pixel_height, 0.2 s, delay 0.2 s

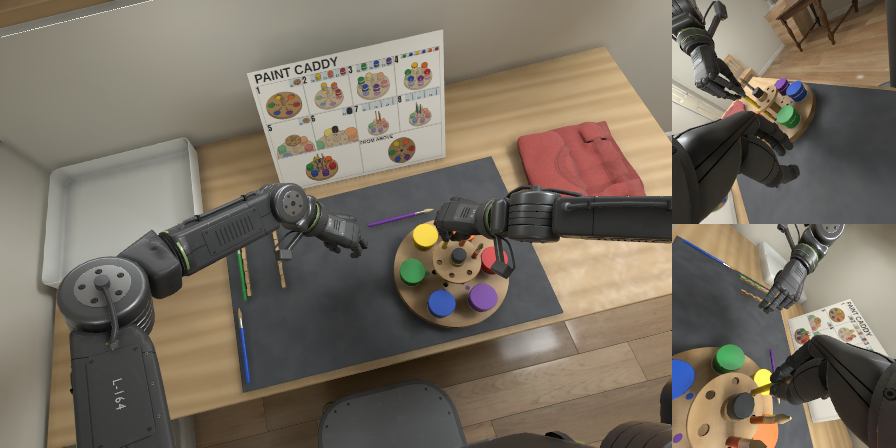R 146 725 283, 3 100 7, -89 -1 46, 0, tips 13 29 105, 20 40 105, 5 42 106, -8 35 51, -18 34 46. L -52 768 273, 1 100 0, -99 1 12, 20, tips 12 -23 105, 20 -55 106, 5 -56 105, -8 -34 55, -18 -33 50. Base. Camera 894, -8 91 40, 100 9 0

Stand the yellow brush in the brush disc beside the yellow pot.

R447235164500500499500t501507498i499498499m500496498r500500500l501500500 L345250126500500500501t500500500i500500500l501500499 B500500500
